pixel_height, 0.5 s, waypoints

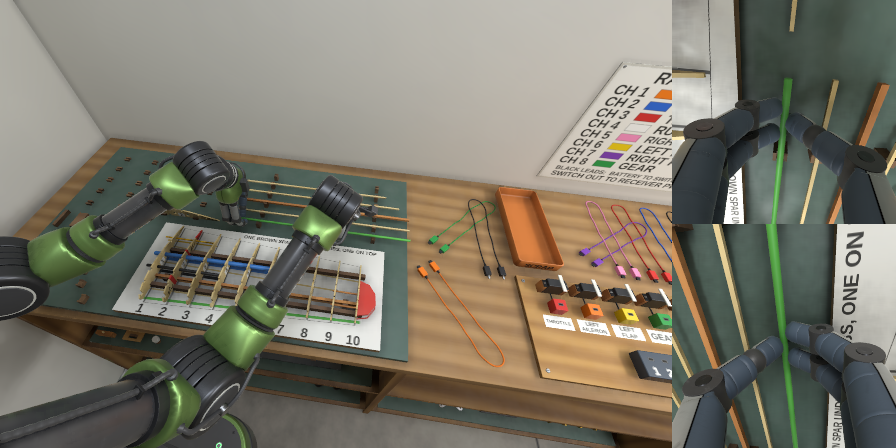R 27 604 458, 1 99 14, -14 14 -98, 2, tips 0 -9 146, 12 10 147, -12 10 147. L -221 605 493, 0 100 0, 14 0 99, 2, tips 0 10 145, 12 -9 147, -12 -9 147. Base. Camera 650, 3 79 62, 100 -4 0

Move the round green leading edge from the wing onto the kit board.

R336229041499500499498t500506498i500495498m500496499 L240217039500500500498t500495498i500505498m500505498 B500500500
